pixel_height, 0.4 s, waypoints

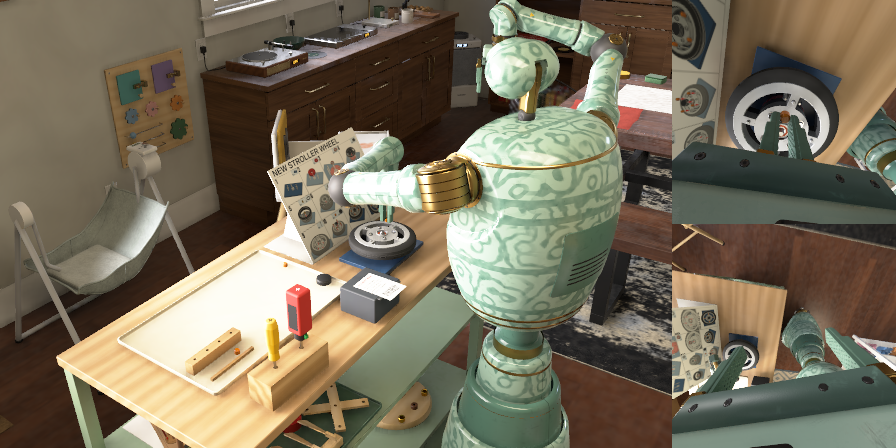R 454 601 1911, 0 100 0, 97 0 -24, 110. L 121 945 1791, -1 100 -1, 86 0 -50, 13. Base. Camera 1050, -1 47 88, 100 3 0

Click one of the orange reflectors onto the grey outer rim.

R499088449 L390215104501499501487
